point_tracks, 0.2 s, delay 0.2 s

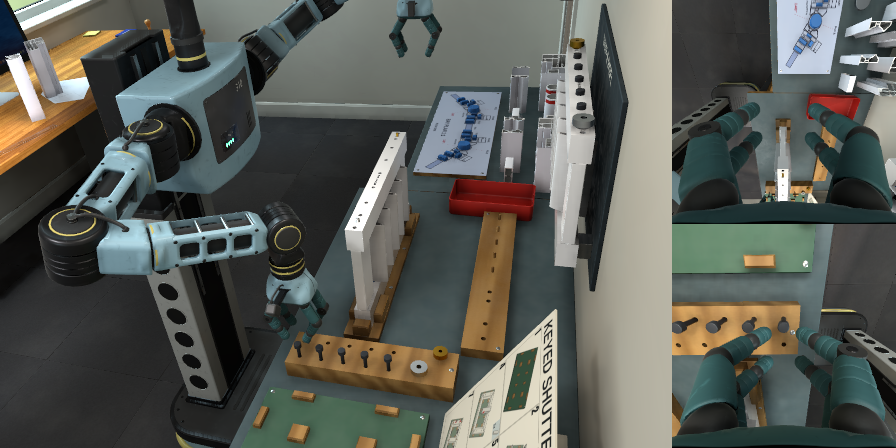R -67 188 1091, 10 83 56, -95 -8 29, 25, tips 19 -20 131, 19 20 131, -19 20 131, -19 -20 131. L 197 -429 1469, 11 83 55, 95 8 -30, 50, tips 18 33 131, 19 -33 131, -19 -33 131, -19 33 131. Base. Camera 834, -10 -82 -56
0: (288.6, 275.3, 1.025)
1: (309.5, 328.1, 1.085)
2: (286.7, 324.9, 1.098)
3: (0.019, -0.020, 0.131)
4: (0.019, 0.020, 0.131)
5: (-0.019, 0.020, 0.131)
6: (-0.019, -0.020, 0.131)
10: (413.5, -2.6, 1.403)
11: (429.4, 47.9, 1.458)
12: (401.2, 48.2, 1.479)
13: (0.018, 0.033, 0.131)
14: (0.019, -0.033, 0.131)
15: (-0.019, -0.033, 0.131)
16: (-0.019, 0.033, 0.131)
base: (0.000, 0.000, 0.000)

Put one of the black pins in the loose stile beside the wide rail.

0: (289.7, 282.8, 1.035)
1: (310.8, 334.7, 1.095)
2: (287.7, 331.5, 1.108)
3: (0.019, -0.021, 0.132)
4: (0.019, 0.021, 0.131)
5: (-0.019, 0.021, 0.131)
6: (-0.019, -0.021, 0.131)
10: (413.3, -2.6, 1.403)
11: (429.3, 47.9, 1.458)
12: (401.2, 48.2, 1.479)
13: (0.018, 0.033, 0.130)
